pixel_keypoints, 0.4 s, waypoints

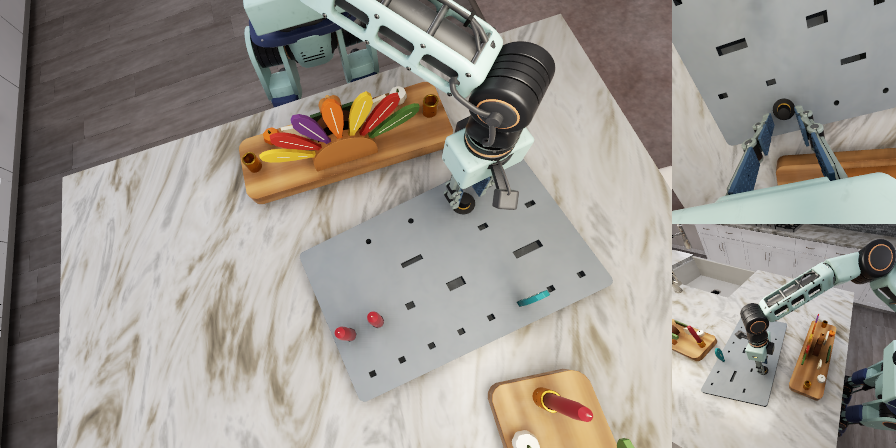R 230 -56 643, 18 30 94, -90 44 3, 39. Camera 700, -17 -31 -94

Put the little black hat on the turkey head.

R639417548641450539612471539
